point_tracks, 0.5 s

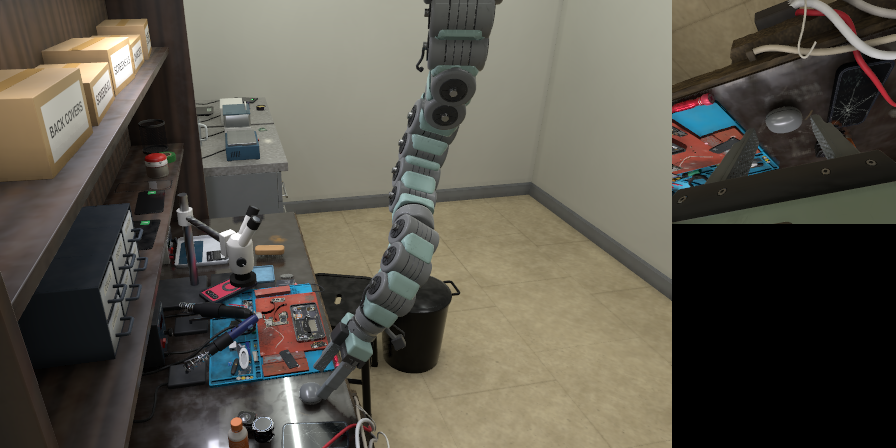R -30 334 1136, -56 77 31, 11 44 -89, 74. Base. Camera 856, 0 -90 -44
0: (352.9, 338.6, 1.099)
1: (319.4, 362.7, 1.178)
2: (323.2, 393.3, 1.094)
base: (0.000, 0.000, 0.000)

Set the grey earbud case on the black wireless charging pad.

0: (344.9, 349.3, 1.109)
1: (312.2, 372.6, 1.188)
2: (315.4, 403.6, 1.104)
